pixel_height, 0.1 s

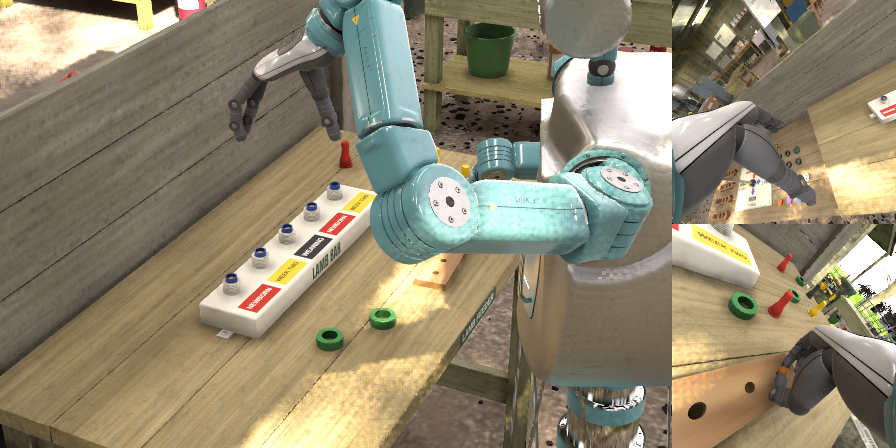R 238 1074 1917, 0 100 0, -22 0 98, 4, tips 18 32 106, 18 59 107, 6 44 67. L -74 557 1254, 0 100 0, 99 0 -16, 96, tips 15 12 123, 21 -106 124, 4 -106 125. Base. Camera 1087, -1 48 87, 100 2 0

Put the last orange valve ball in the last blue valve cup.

R458218028500500500497t500501499i500497499m500500500 L288129530 B500500500
